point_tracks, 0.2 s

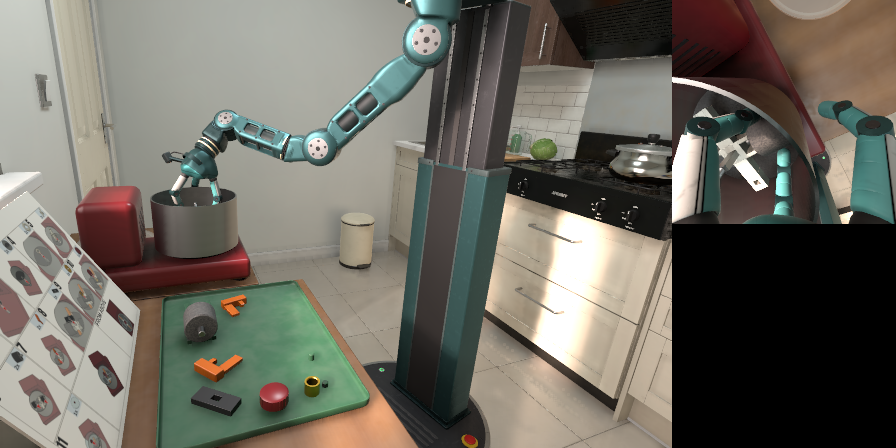R -381 -41 1056, -22 94 27, 59 -9 80, 75, tips 0 -39 153, 46 27 152, -39 22 157. Base. Camera 445, 4 -95 -31
0: (199.1, 164.3, 1.024)
1: (177.3, 209.0, 1.018)
2: (208.4, 206.9, 1.094)
3: (0.000, -0.039, 0.153)
4: (0.046, 0.027, 0.152)
5: (-0.039, 0.022, 0.157)
base: (0.000, 0.000, 0.000)

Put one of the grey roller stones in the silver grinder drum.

0: (198.3, 148.9, 1.013)
1: (173.4, 194.1, 1.000)
2: (210.6, 192.8, 1.090)
3: (0.000, -0.051, 0.153)
4: (0.055, 0.032, 0.152)
5: (-0.047, 0.027, 0.154)
